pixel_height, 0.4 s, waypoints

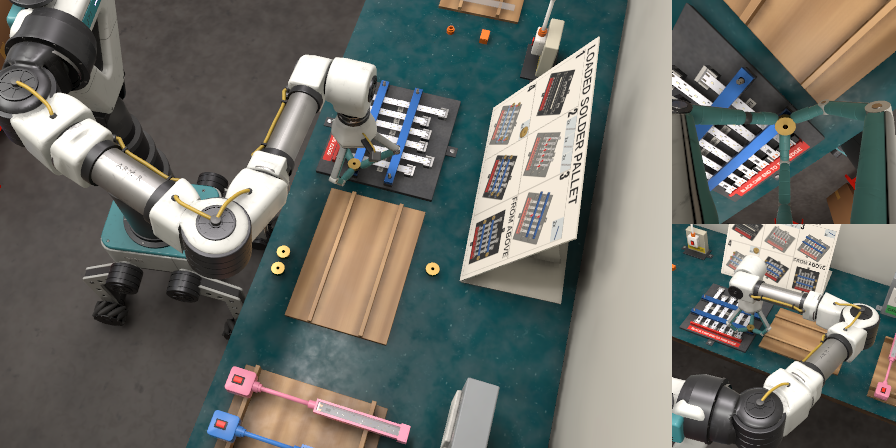R -8 1242 760, 0 100 0, -100 0 4, 19, tips 0 -15 166, 15 8 166, -14 9 166. Base. Camera 1253, -3 89 46, 100 4 0

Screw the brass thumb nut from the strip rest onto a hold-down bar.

R354172009500625500485t500507496i488494494m509495495 B500500500
